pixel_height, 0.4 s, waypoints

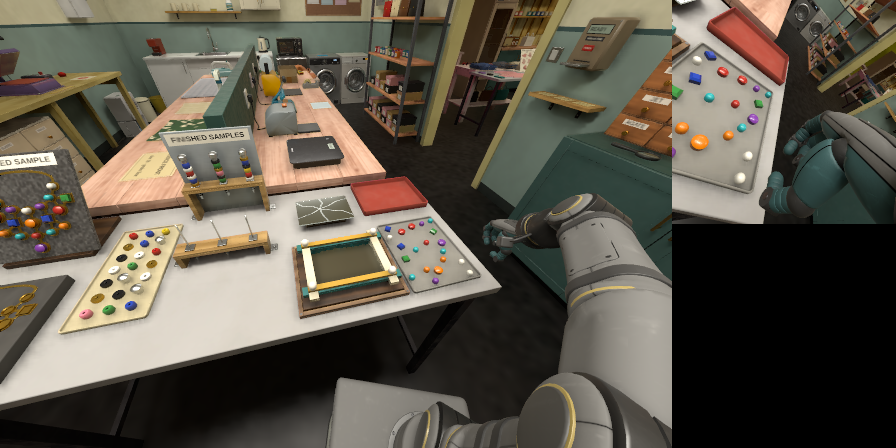R 359 403 346, 0 100 0, 12 0 99, 14, tips 14 21 90, 14 58 91, 5 36 63. Base. Head 8 42. Camera 528, 0 68 74, 100 0 0

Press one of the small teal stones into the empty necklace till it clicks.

R472248108501501500499t500500500i500500499m500500500 B500500500
